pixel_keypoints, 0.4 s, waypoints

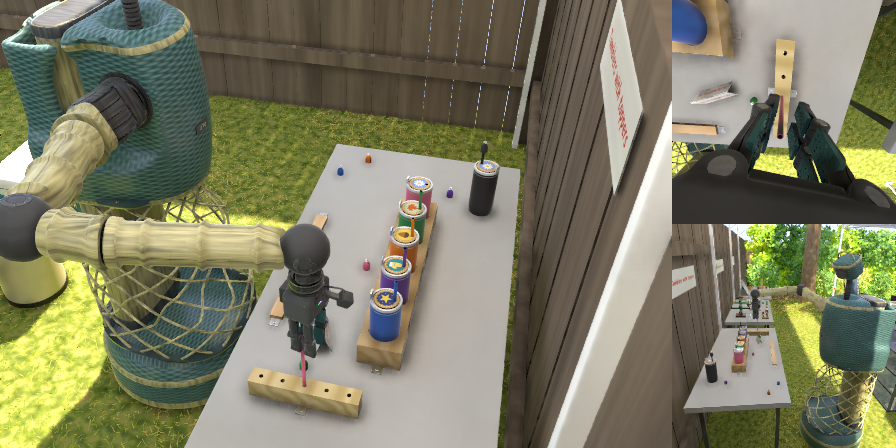R -53 221 1236, 0 78 63, -47 56 -69, 23. Base. Camera 1147, -1 -78 -63

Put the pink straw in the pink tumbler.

R470607502475665498468680507
